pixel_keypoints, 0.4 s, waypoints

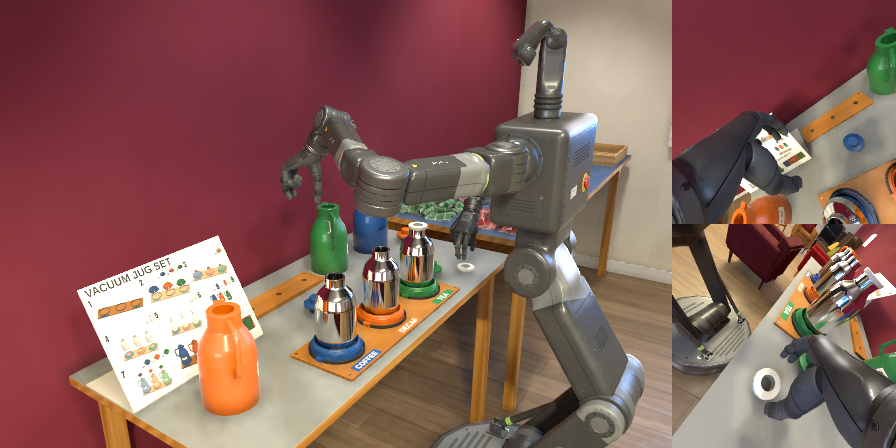R 448 95 1963, 2 94 33, -58 28 -77, 74, tips 15 2 125, 24 91 125, 6 91 125, -10 40 66, -22 39 60. L -81 -73 1463, 2 94 33, 81 18 -56, 67, tips 15 -6 124, 24 -88 125, 6 -88 125, -10 -41 66, -22 -39 60. Base. Camera 811, -2 -94 -33

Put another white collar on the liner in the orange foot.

R629511508633553509621567506t500500500i500500500m500500500r500500500l500500500 L465387500480460501455452498t500500500i500500500r500500499l500500500 B500500500
